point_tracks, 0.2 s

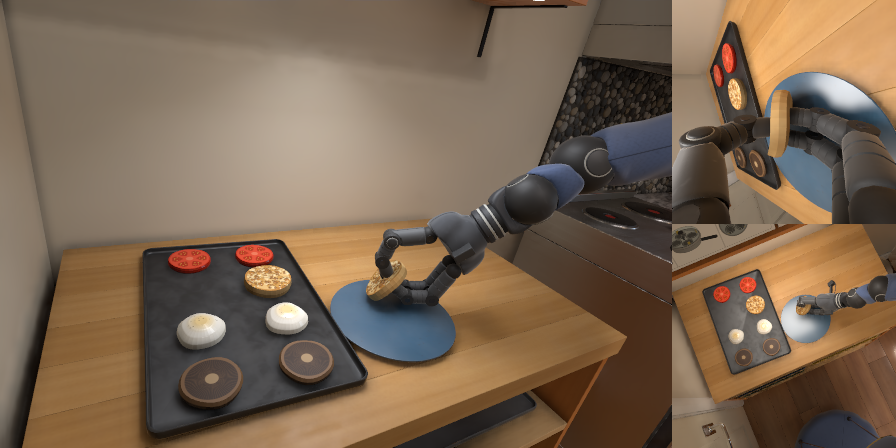R 90 101 678, -80 53 28, 60 74 30, 8, tips 0 -19 159, 15 12 160, -15 10 160. Base. Camera 1282, 14 -90 -41
0: (447.3, 245.6, 0.644)
1: (382.3, 275.1, 0.674)
2: (391.1, 286.2, 0.682)
3: (0.000, -0.019, 0.159)
4: (0.015, 0.012, 0.160)
5: (-0.015, 0.010, 0.160)
base: (0.000, 0.000, 0.000)

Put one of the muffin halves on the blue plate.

0: (448.4, 249.2, 0.646)
1: (383.8, 278.6, 0.676)
2: (392.1, 289.1, 0.684)
3: (0.000, -0.019, 0.158)
base: (0.000, 0.000, 0.001)
